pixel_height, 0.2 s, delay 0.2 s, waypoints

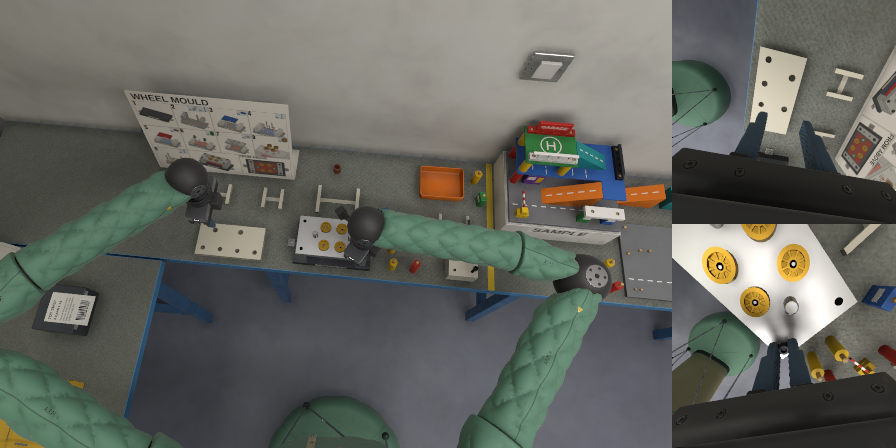R 69 1148 348, 0 100 0, 57 0 82, 12. L -318 1076 429, 1 100 0, 10 0 99, 42. Base. Camera 1248, 0 94 35, 100 0 0

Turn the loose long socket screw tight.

R361252099500558500488 L212214171 B500500500
